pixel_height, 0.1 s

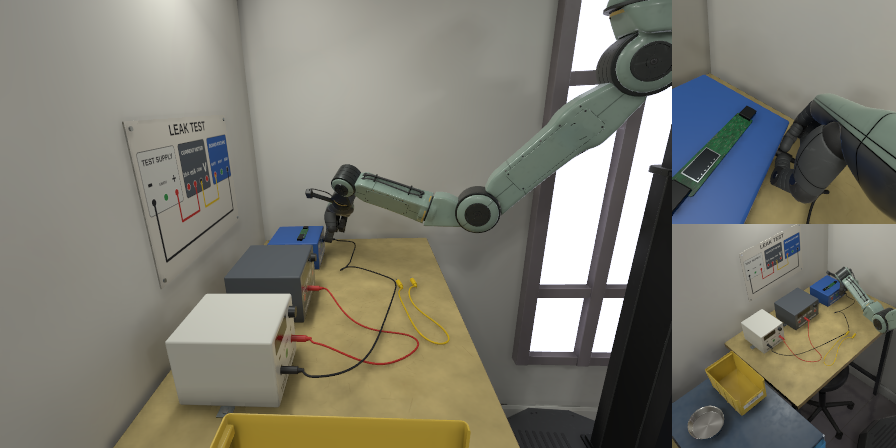R -45 414 1079, -22 98 0, 4 0 100, 0, tips 23 39 129, 25 62 132, 8 54 75, -13 52 67. Camera 457, -2 32 95, 100 5 0

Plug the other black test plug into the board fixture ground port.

R328240044500500500499t504518491i504482486m500500500r500500500
